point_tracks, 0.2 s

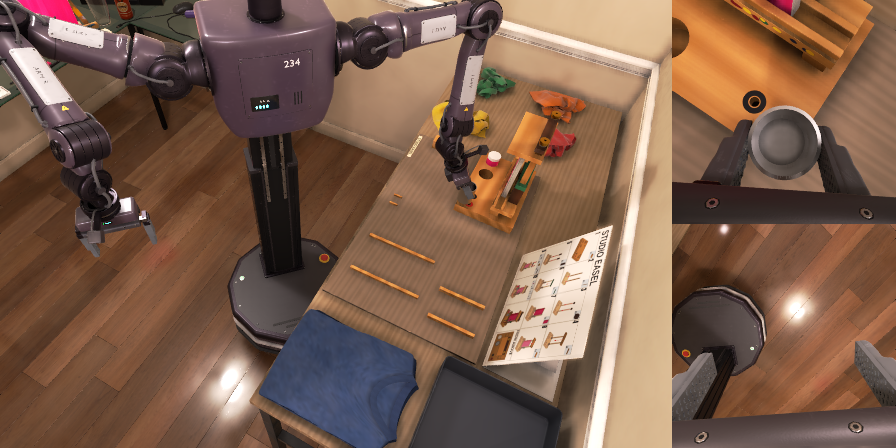R -464 44 1005, -3 60 80, -95 22 -21, 110. L 434 -115 1497, 47 54 70, -1 79 -61, 49. Base. Camera 2000, 3 -61 -80
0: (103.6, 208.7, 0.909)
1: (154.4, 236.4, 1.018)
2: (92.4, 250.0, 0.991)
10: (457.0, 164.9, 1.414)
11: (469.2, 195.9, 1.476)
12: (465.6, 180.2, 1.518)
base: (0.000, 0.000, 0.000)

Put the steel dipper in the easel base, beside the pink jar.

0: (103.5, 208.7, 0.909)
1: (154.4, 236.3, 1.018)
2: (92.4, 250.0, 0.991)
10: (467.8, 158.1, 1.442)
11: (479.0, 187.6, 1.508)
12: (475.6, 174.5, 1.544)
